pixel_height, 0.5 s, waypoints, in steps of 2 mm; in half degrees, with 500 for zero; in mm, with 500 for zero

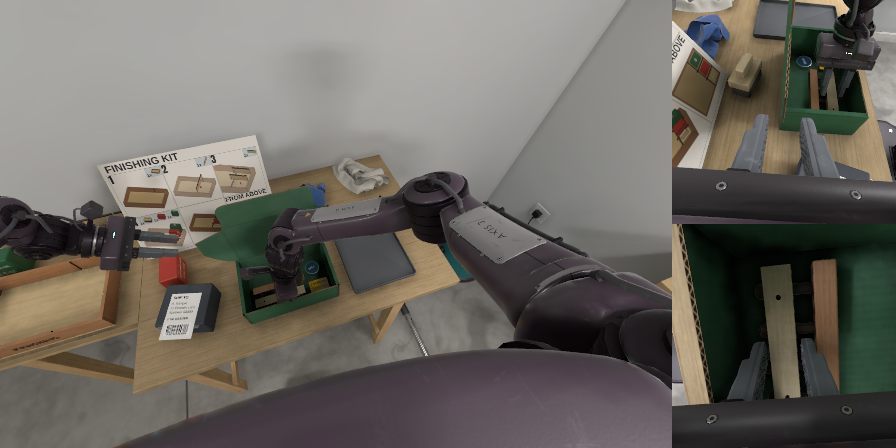R -150 733 281, -20 98 -7, -32 0 95, 30. L -380 546 327, 78 57 26, 32 0 -95, 28. Camera 1566, 0 81 58, 100 0 0

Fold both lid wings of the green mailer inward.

R281279458501500499497 L171245510500500500500
